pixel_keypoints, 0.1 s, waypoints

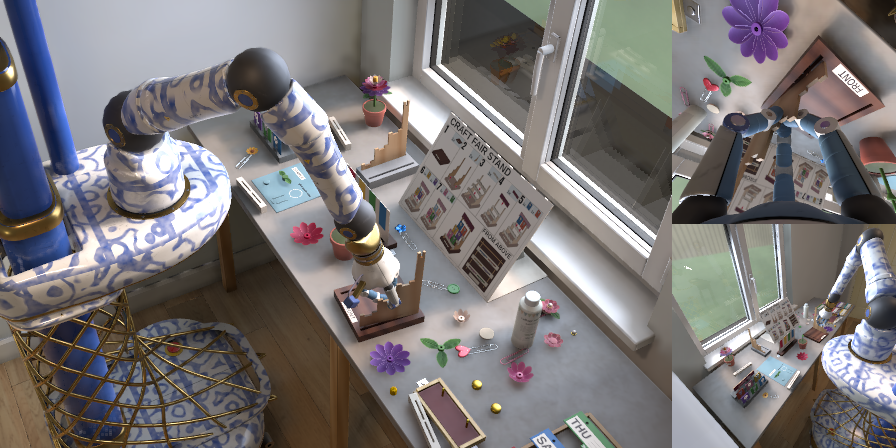R 103 150 1650, 28 64 72, -47 -56 68, 0, tips 0 -9 146, 1 5 144, -6 3 146. Base. Camera 1320, 0 -73 -69

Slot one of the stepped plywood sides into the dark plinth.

R537556500559623493544599507t500528480i474480474m531482471 B501500500
